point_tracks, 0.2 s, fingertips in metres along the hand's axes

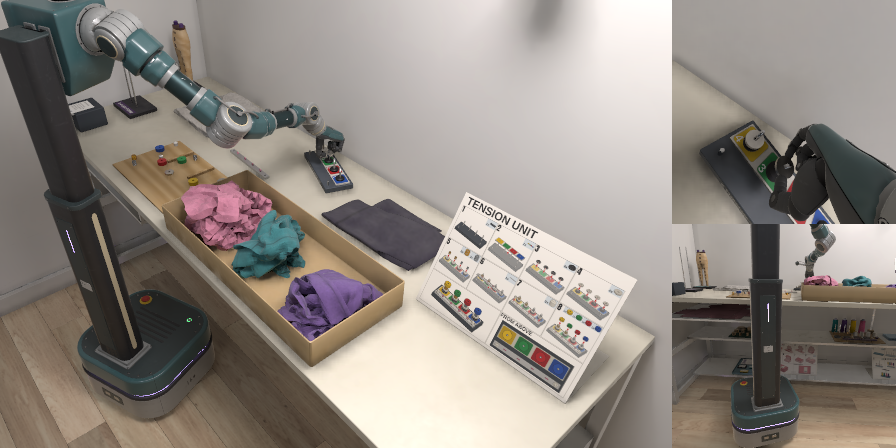R -23 -232 1936, -1 80 60, 79 -36 49, 15, tips 17 27 106, 17 67 107, 6 45 63, -10 42 56, -22 42 51. Base. Camera 1827, 0 -80 -60
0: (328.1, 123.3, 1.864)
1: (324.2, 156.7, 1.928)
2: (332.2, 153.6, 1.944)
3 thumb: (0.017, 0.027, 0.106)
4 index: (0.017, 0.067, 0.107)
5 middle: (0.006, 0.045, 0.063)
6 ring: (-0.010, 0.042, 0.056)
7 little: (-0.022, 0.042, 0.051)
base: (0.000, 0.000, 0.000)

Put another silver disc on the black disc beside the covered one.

0: (328.3, 125.6, 1.869)
1: (326.0, 158.2, 1.935)
2: (330.7, 156.4, 1.945)
3 thumb: (0.018, 0.033, 0.104)
4 index: (0.018, 0.060, 0.105)
5 middle: (0.006, 0.045, 0.062)
6 ring: (-0.011, 0.042, 0.057)
7 little: (-0.021, 0.041, 0.051)
